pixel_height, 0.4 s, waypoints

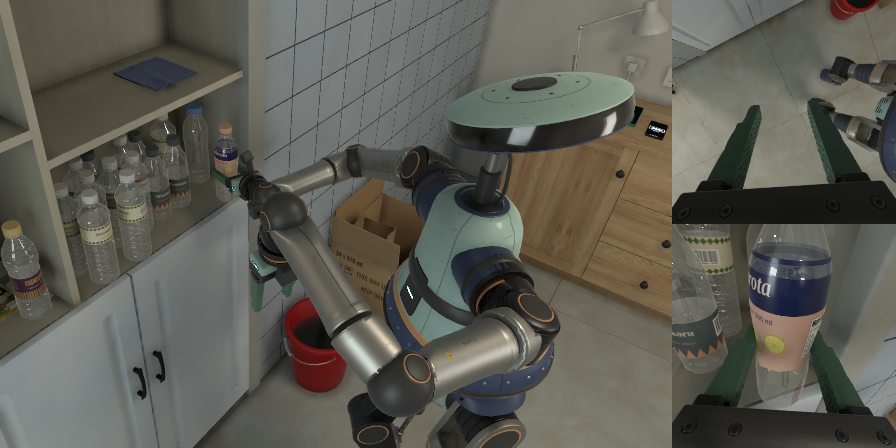R -215 891 1358, -55 23 80, 83 2 56, 53. L -46 752 754, -7 97 23, 80 -8 60, 50. Camera 988, 5 61 79, 100 -9 0

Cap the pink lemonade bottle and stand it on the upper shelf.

R242210074500446500491 L258284165474499492500
